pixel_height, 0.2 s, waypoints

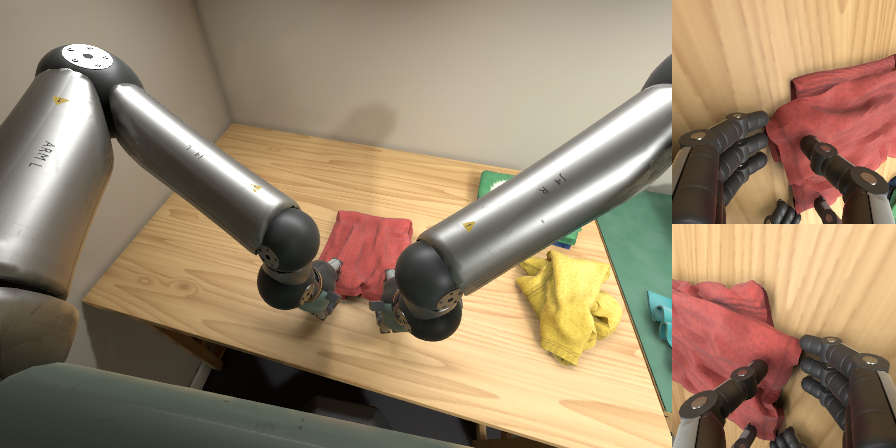R 110 566 242, -3 90 44, 7 44 -90, 30, tips 0 -24 145, 23 23 146, 0 23 146, -23 24 147. L -15 565 269, 22 90 38, 47 -44 76, 30, tips 0 25 145, 23 -23 147, 0 -23 147, -23 -23 147. Base. Head 10 52. Camera 599, 0 79 61, 100 0 0

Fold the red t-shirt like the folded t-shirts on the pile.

R387298028500500500499t500500500i500500500m500500500r500501500 L329287028500500500499t500500500i500500500m500501500r500500500 B500500500
